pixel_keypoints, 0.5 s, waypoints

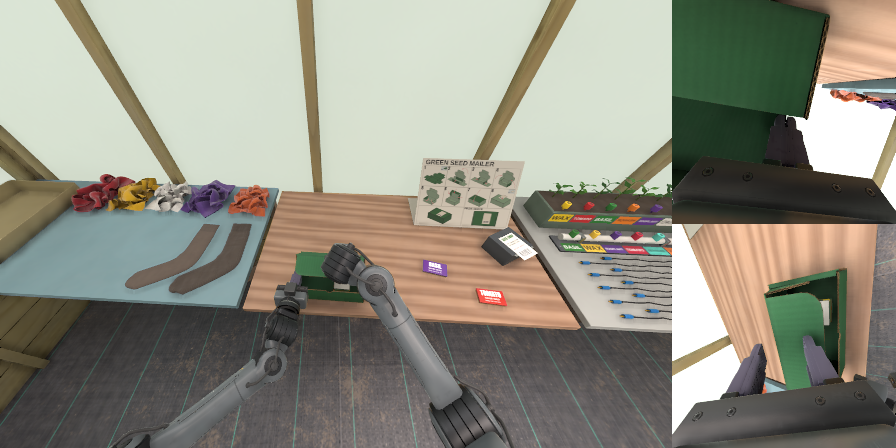R 21 113 697, 5 14 99, -7 99 -13, 50. L -129 169 792, 8 -58 81, -100 -6 5, 2. Base. Camera 801, 0 -68 -74

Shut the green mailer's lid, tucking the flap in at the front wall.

R505560562507539552505577551 L453616499461571499464572499 B500500500
